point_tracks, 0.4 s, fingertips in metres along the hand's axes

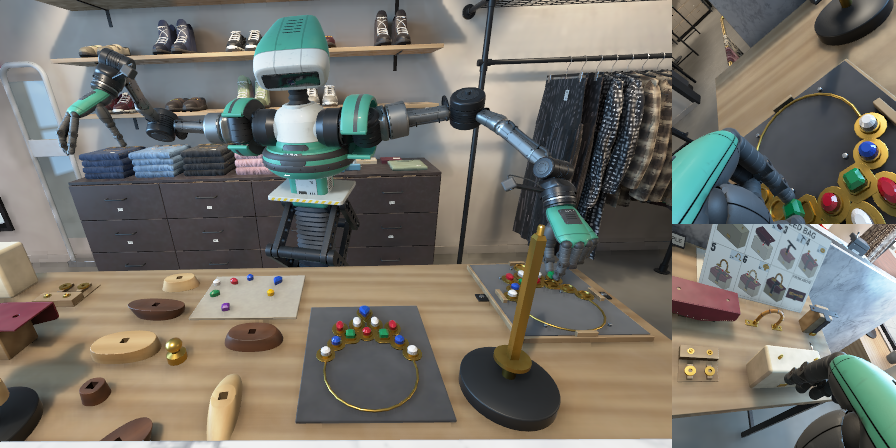R -610 -200 831, 3 92 38, -61 32 -72, 96, tips 15 -12 123, 21 106 124, 4 106 125, -13 107 122, -28 104 102. L 467 101 696, 2 93 37, 1 -37 93, 4, tips 15 -32 125, 16 -59 126, 6 -44 65, -10 -42 57, -22 -41 52. Base. Camera 421, -3 -92 -38
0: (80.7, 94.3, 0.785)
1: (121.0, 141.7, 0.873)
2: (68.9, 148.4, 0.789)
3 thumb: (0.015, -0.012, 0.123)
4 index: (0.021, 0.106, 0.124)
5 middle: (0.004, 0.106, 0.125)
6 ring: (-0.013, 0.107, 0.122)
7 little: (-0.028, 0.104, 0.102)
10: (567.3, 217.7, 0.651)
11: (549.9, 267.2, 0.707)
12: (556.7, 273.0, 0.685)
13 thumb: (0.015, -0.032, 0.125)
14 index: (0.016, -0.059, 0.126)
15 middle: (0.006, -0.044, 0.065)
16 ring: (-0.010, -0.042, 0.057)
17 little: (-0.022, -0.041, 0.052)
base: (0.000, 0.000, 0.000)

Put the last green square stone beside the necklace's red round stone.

10: (567.0, 221.9, 0.652)
11: (550.2, 271.6, 0.707)
12: (556.0, 276.4, 0.688)
13 thumb: (0.016, -0.041, 0.122)
14 index: (0.017, -0.050, 0.124)
15 middle: (0.006, -0.044, 0.064)
16 ring: (-0.010, -0.041, 0.058)
17 little: (-0.021, -0.041, 0.053)
